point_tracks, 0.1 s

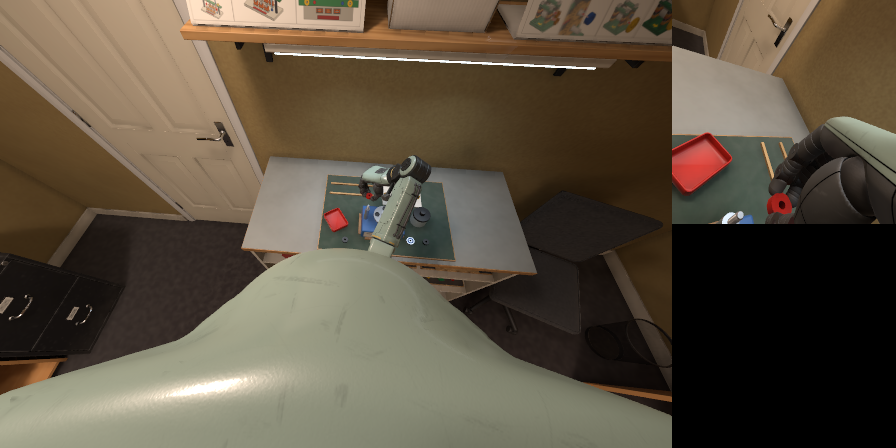R 136 -116 898, 0 48 88, -66 -66 36, 15, tips 19 39 148, 31 73 149, 8 74 150, -13 52 67. Camera 915, 0 -47 -88
0: (373.5, 174.0, 0.793)
1: (372.1, 196.8, 0.891)
2: (365.8, 191.4, 0.904)
3: (0.019, 0.039, 0.148)
4: (0.031, 0.073, 0.149)
5: (0.008, 0.074, 0.150)
6: (-0.013, 0.052, 0.067)

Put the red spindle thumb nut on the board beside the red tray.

0: (365.4, 174.2, 0.818)
1: (363.3, 195.3, 0.920)
2: (360.4, 191.8, 0.928)
3: (0.022, 0.062, 0.140)
4: (0.029, 0.062, 0.145)
5: (0.007, 0.063, 0.145)
6: (-0.013, 0.051, 0.067)
